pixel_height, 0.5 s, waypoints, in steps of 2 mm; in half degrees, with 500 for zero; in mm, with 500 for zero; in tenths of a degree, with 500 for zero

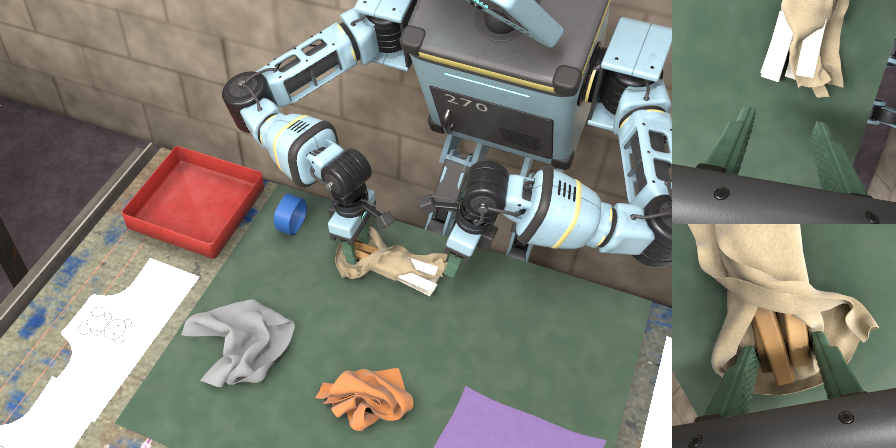R 0 1285 1053, 9 100 -3, -45 1 -89, 48. L 182 1202 953, -15 99 8, 44 -1 90, 51. Base. Camera 2158, -3 75 66, 100 3 0

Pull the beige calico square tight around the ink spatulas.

R357247437499500499490 L456258478 B500500500
